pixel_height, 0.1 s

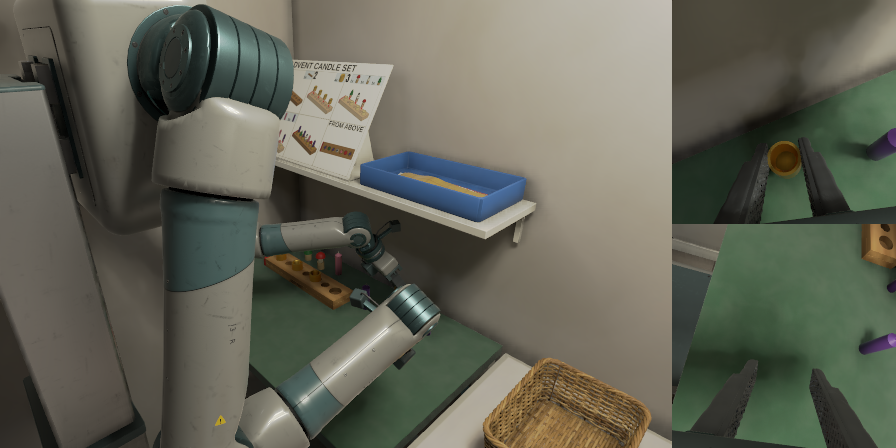R 65 609 648, -18 86 47, 72 -21 66, 59. L 180 637 982, 51 82 25, 44 0 -90, 33. Base. Camera 705, 0 41 91, 100 0 0

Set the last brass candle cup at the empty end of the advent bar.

R369367096500500500500 L387278077500495500490 B500500500
